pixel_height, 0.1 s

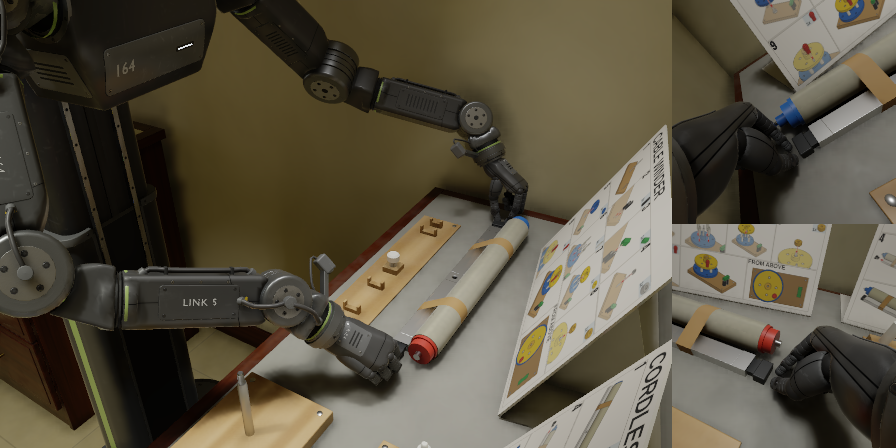R 47 626 667, 30 85 44, 83 0 -55, 0, tips 13 31 104, 13 48 106, 5 37 62, -8 34 55, -18 33 50. L 302 626 1048, -13 97 -19, -83 0 55, 0, tips 13 -30 105, 13 -48 105, 5 -37 62, -9 -33 55, -18 -33 50. Base. Camera 639, -2 51 86, 100 4 0

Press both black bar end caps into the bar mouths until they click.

R386357012t499499501i500501500m500500500l500500500 L502219013t500499500i500501500m501500500r501500500l501500500 B500500500
